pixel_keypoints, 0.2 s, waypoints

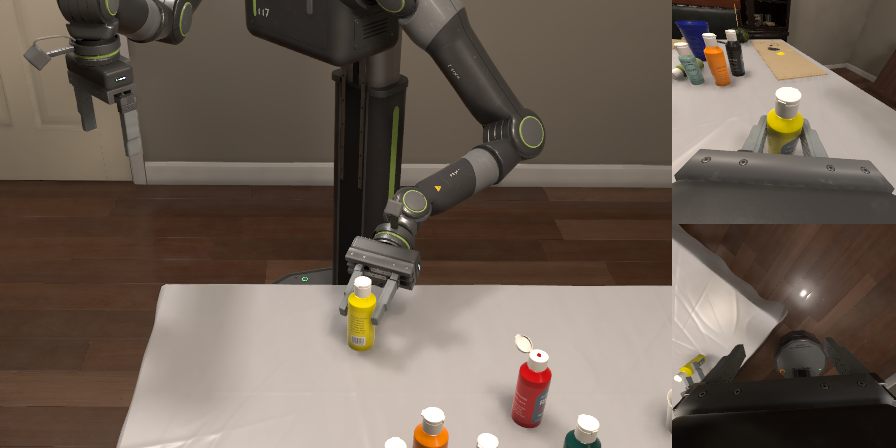R -345 -136 1174, -1 84 54, -72 -39 58, 110. L 38 134 1183, -39 74 -54, -91 -23 34, 42. Camera 1575, 1 -84 -54

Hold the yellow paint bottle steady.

R263253500298386500252346500 L551539500509621499539634502
